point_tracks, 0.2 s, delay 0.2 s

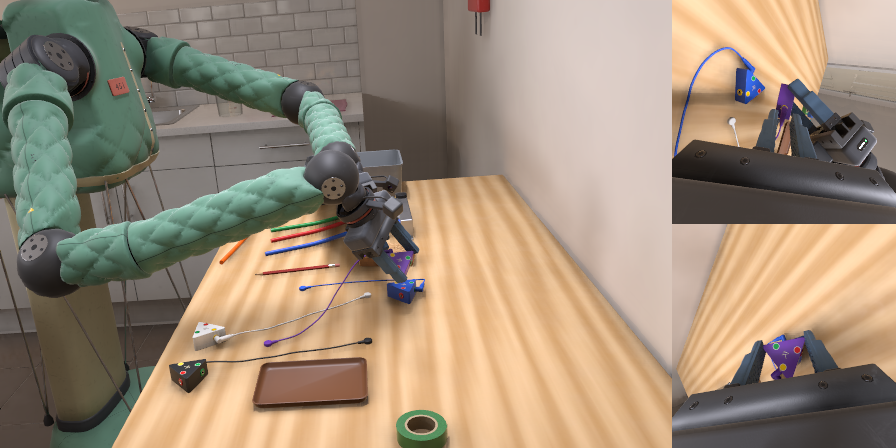R 119 65 1146, 61 67 42, -39 72 -58, 55. L 82 28 1194, 37 72 -59, -2 -63 -78, 18. Camera 524, -8 -94 -32
0: (363.2, 213.8, 1.095)
1: (410.9, 244.9, 1.168)
2: (396.8, 277.2, 1.125)
10: (354.6, 192.9, 1.265)
11: (381.0, 232.1, 1.179)
12: (380.3, 245.1, 1.209)

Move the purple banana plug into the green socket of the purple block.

0: (363.0, 214.0, 1.095)
1: (410.0, 246.9, 1.165)
2: (397.7, 275.1, 1.128)
10: (355.2, 193.6, 1.263)
11: (381.8, 232.7, 1.178)
12: (381.1, 245.7, 1.207)
